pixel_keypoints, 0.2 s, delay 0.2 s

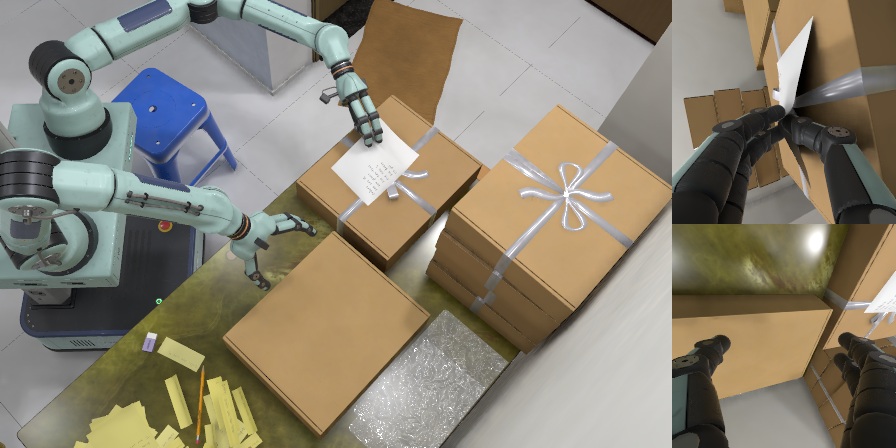R -119 74 1583, 49 37 79, 60 -80 1, 143, tips 0 -84 177, 15 82 178, -15 81 178. L 93 -229 1783, 39 92 0, -18 8 98, 0, tips 0 9 178, 15 -7 179, -15 -8 179. Camera 1664, 2 -42 -91

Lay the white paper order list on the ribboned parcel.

R419519500427589500470502500t500500500i500500500m500500500 L516307500532371504535367496t500516500i500483500m500484500
